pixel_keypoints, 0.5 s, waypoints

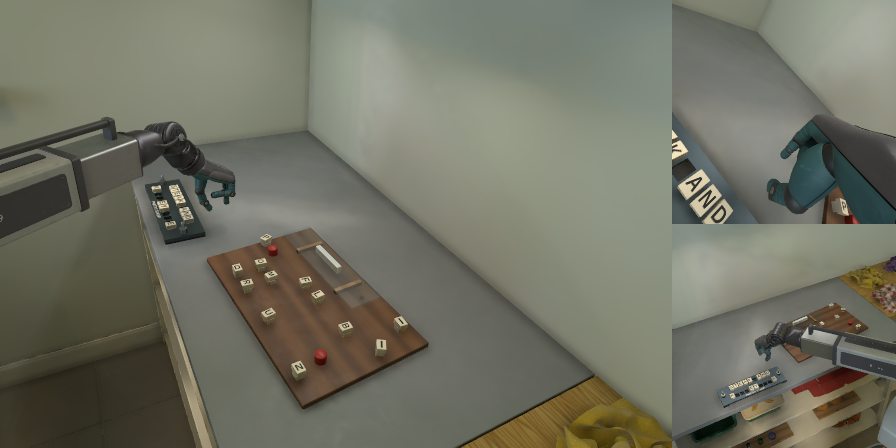R -292 -53 1146, -5 84 55, 74 -34 58, 15, tips 15 24 122, 15 72 123, 7 36 86, -9 31 78, -19 32 70. Base. Camera 654, 6 -84 -54

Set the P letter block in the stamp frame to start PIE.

R429435426426507429434500429t500500500i500500500m500500500r500500499l501500500 B500500500
